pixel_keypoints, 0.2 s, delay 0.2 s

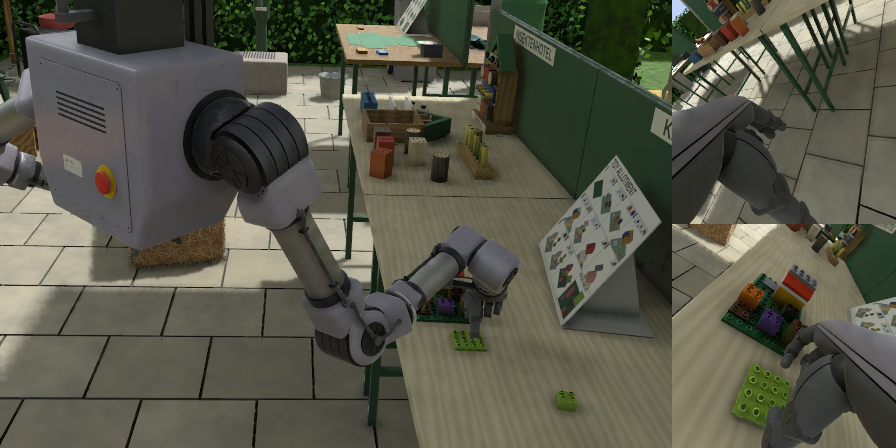R 276 210 1490, -4 91 41, 14 -40 91, 29, tips 16 16 113, 24 77 114, 5 43 73, -11 40 66, -27 37 59. L -440 52 1799, -4 91 40, -67 28 -69, 96, tips 15 12 123, 26 -105 124, 5 -106 125, -16 -106 122, -40 -102 103. Base. Camera 819, 4 -91 -40

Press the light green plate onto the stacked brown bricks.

R641577501634665499634644503t500497499i500503499m500501501r500500501l500500501 L317462500
